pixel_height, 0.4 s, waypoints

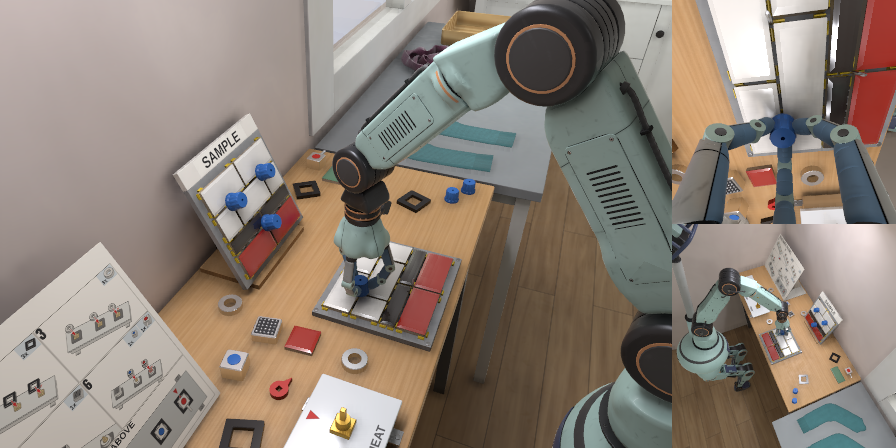R 41 684 718, 0 100 0, 52 -1 -85, 23, tips 0 -20 145, 16 10 144, -16 10 144. Base. Camera 732, 0 61 79, 100 1 0

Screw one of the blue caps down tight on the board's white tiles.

R359281048500526500485t500512495i486490493m513489493 B500500500
